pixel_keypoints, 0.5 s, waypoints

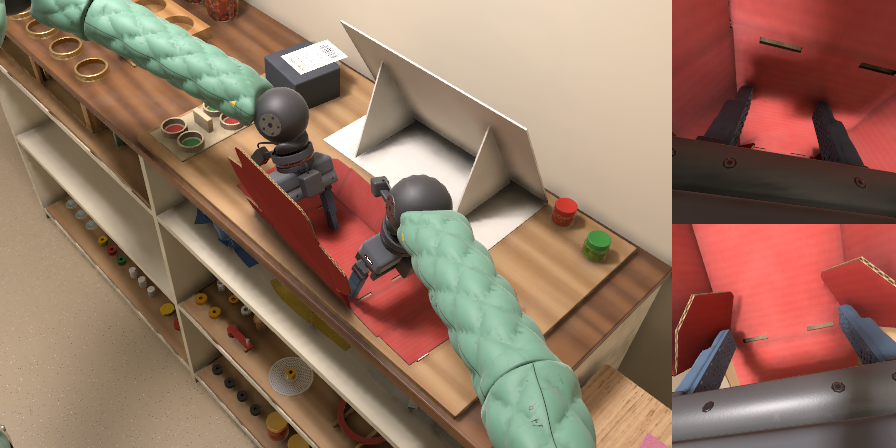R 70 78 1165, -20 48 85, 79 -43 43, 100. L -34 11 1245, 25 87 42, 80 -43 42, 60. Base. Camera 939, 1 -69 -72

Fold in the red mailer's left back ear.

R552508519501587517561535518 L461423509499502510459534508 B500500500
